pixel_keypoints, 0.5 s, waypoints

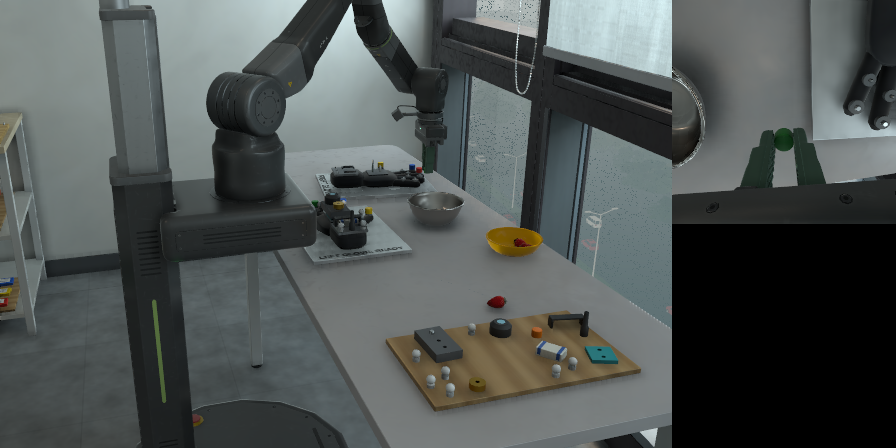R 245 -151 1930, 0 94 34, -17 -34 93, 17. Base. Camera 637, 0 -94 -35

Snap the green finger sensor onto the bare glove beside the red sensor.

R585343558584407561582404552 B500500500
